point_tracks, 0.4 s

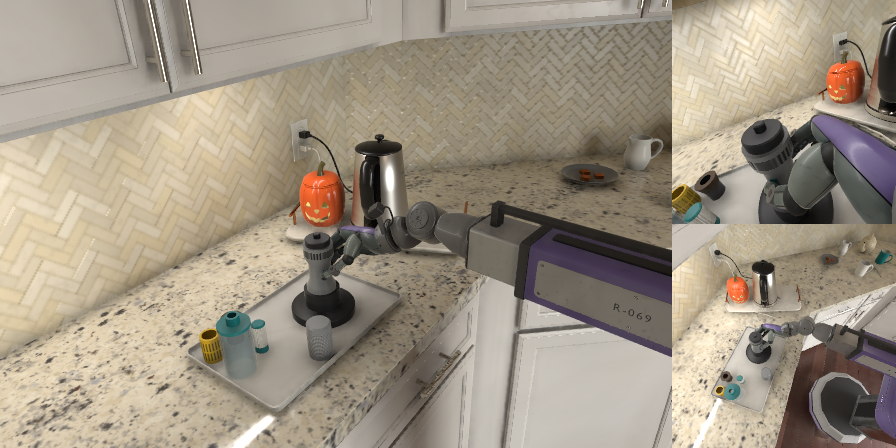R -27 82 993, -73 69 4, -33 -40 85, 42, tips 15 17 122, 22 74 123, 4 75 123, -12 70 119, -28 69 108. Camera 1535, -6 -89 -45
0: (365.7, 223.0, 0.989)
1: (326.2, 272.6, 0.967)
2: (316.4, 257.7, 1.020)
3: (0.015, 0.017, 0.122)
4: (0.022, 0.074, 0.123)
5: (0.004, 0.075, 0.123)
6: (-0.012, 0.070, 0.119)
7: (-0.028, 0.069, 0.108)

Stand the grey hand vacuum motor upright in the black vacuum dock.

0: (379.0, 202.0, 0.981)
1: (341.5, 254.0, 0.950)
2: (327.3, 235.6, 1.021)
3: (0.015, 0.009, 0.122)
4: (0.021, 0.086, 0.123)
5: (0.004, 0.087, 0.123)
6: (-0.012, 0.085, 0.119)
7: (-0.027, 0.085, 0.106)
